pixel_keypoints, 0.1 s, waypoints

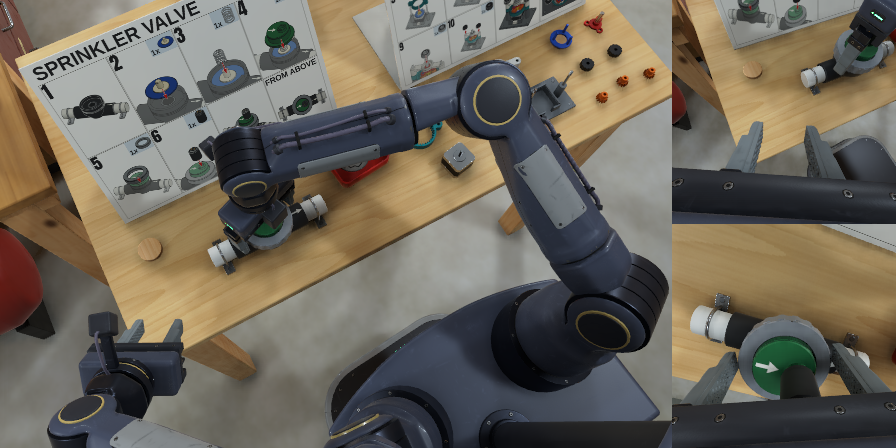R -114 -3 923, 0 33 95, 63 -73 25, 96. L -242 143 781, -1 -32 95, 100 -1 0, 42. Base. Camera 936, 0 -33 -94

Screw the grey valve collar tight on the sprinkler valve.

R419453501413543497444449503 L291732500345656500299656500 B500500500
